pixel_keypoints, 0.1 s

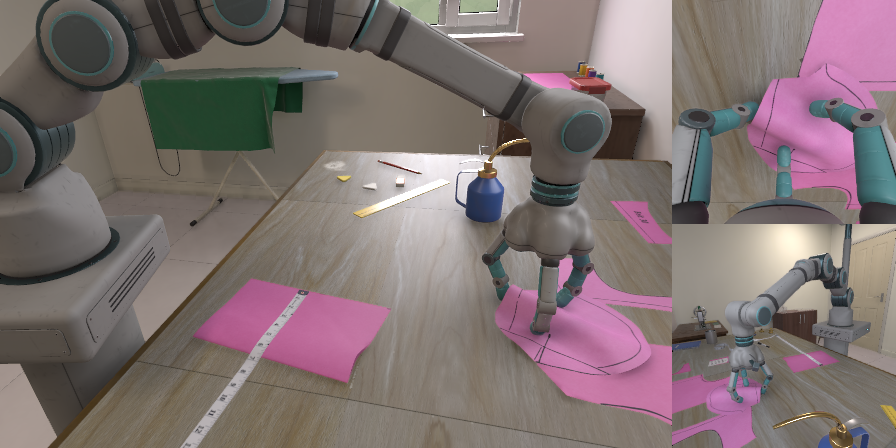R 310 124 692, 6 89 45, 70 29 -66, 78, tips 0 -47 179, 43 24 179, -43 25 179. Camera 1220, -5 -89 -45

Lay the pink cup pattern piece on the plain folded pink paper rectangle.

R709521500669604497726639505t500504500i496498500m504499500
